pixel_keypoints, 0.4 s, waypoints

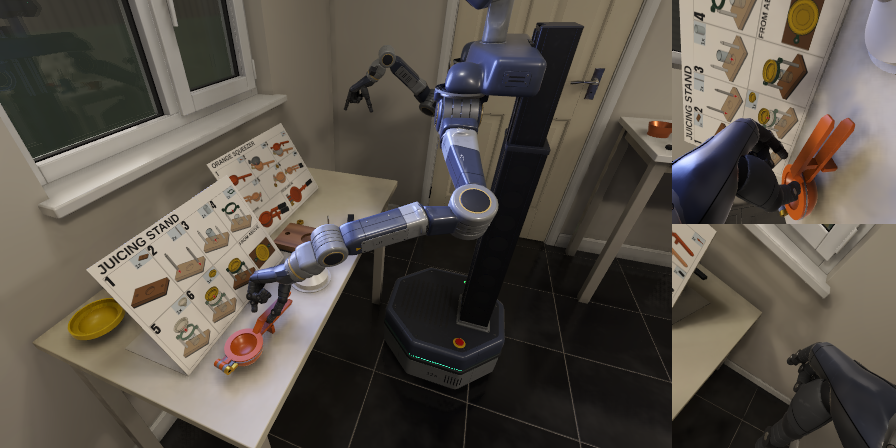R 97 -504 1446, 3 82 57, -93 -19 33, 72, tips 15 -12 123, 15 106 124, 6 44 75, -10 40 66, -22 39 60. L -168 202 761, -32 94 10, 84 33 -44, 20, tips 15 -22 125, 16 -71 125, 7 -43 74, -10 -40 65, -21 -38 58. Base. Camera 671, -3 -82 -57

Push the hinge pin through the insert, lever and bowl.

R521283500530328502512326499t500500500i500500500m500500500r500500500l500501501 L451530510441605527430588541t500500500i500501500m500500500r500500500l500500501 B500500500
